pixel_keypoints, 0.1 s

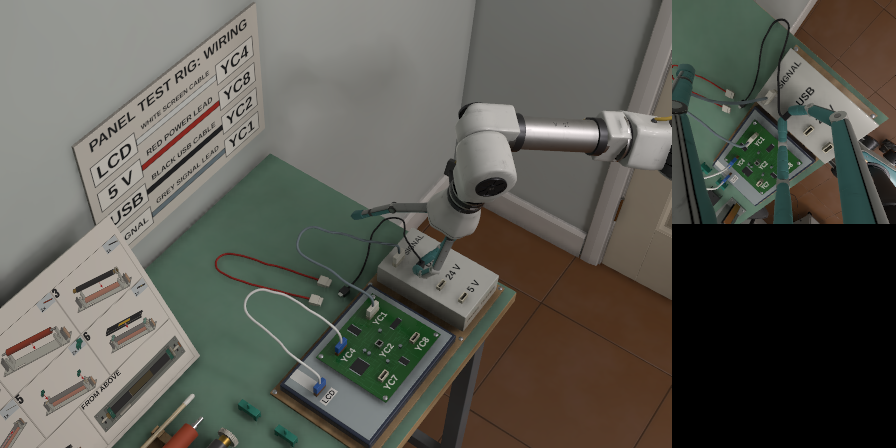R 141 65 1696, -27 51 82, 84 54 -5, 91, tips 0 -132 182, 11 7 200, -10 3 200. Base. Camera 1437, 0 -63 -78

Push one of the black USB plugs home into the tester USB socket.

R606503501558533500605578501t500501500i485497495m513500496
